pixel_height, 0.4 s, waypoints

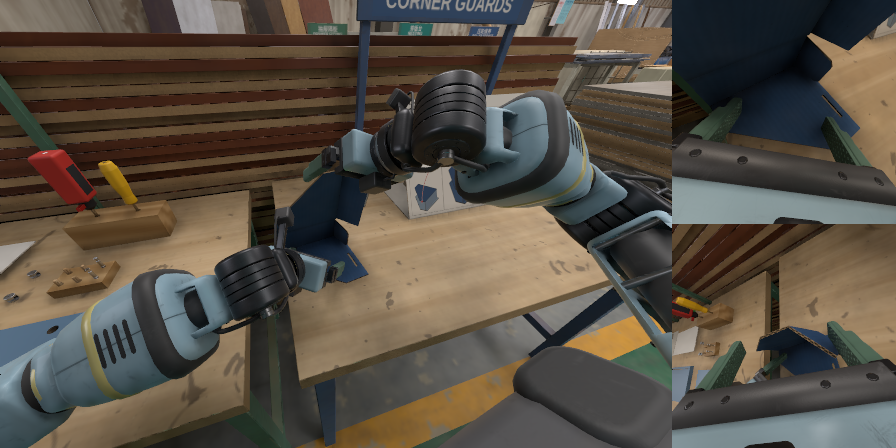R 4 193 370, -54 62 57, 84 38 39, 107. L -44 356 325, 28 62 73, 94 0 -35, 104. Base. Head -24 39. Camera 374, 0 62 78, 100 0 0

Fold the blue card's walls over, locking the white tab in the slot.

R338183176496500501499 L314262006496500501500 B500500500
